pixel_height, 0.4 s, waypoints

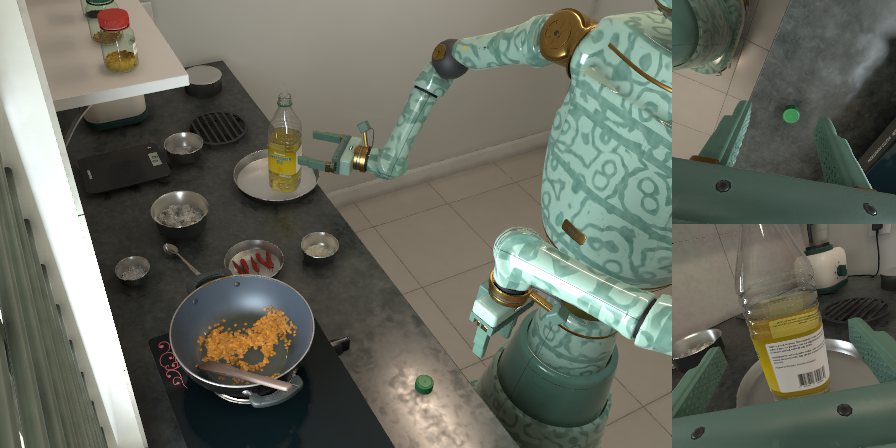R -20 966 1374, -96 1 29, 29 0 96, 110. L 314 891 714, 0 100 0, -78 0 -63, 57. Camera 1107, 3 66 75, 100 -5 0

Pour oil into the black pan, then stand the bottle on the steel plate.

R321141167501500501500
